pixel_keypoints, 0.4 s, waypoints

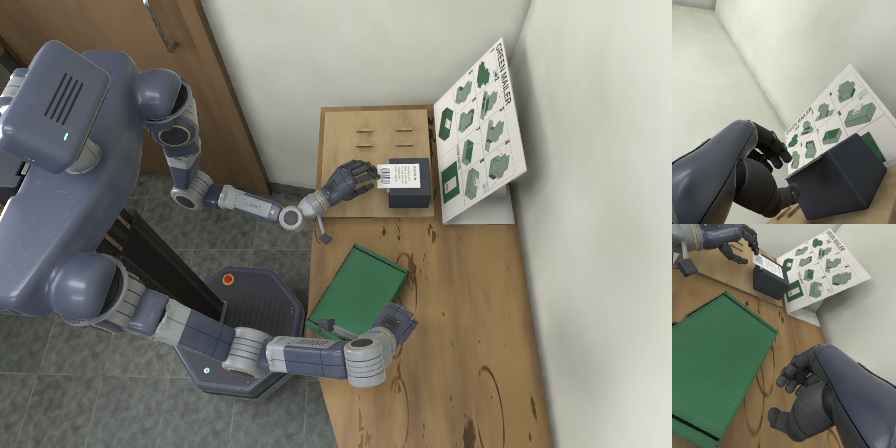R 113 233 1032, 9 44 90, 51 -79 33, 26, tips 15 26 124, 21 67 125, 4 67 125, -12 68 121, -28 70 109. L 98 -116 1258, 83 -22 51, -29 61 74, 27, tips 15 -26 124, 21 -68 125, 4 -68 125, -12 -68 122, -27 -70 109. Base. Camera 2022, -8 -46 -89

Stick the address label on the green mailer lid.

R550634500544670499556639501t500500500i500500500m500500500r500501500l500500500 L508440505542435502547421507t500495499i500504500m500503500r500501500l500501500 B500500500
